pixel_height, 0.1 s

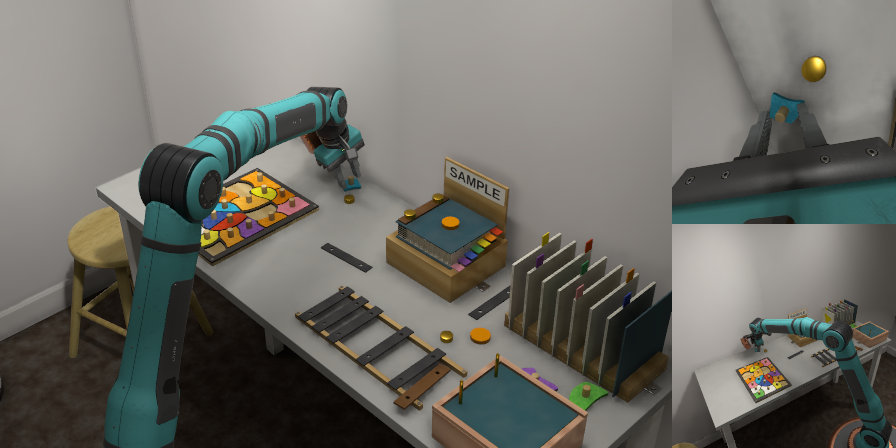R -14 1184 1845, 22 96 17, -75 28 -61, 35. Base. Camera 1212, -2 58 81, 100 4 0

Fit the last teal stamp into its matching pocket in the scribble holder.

R348176028500500500465
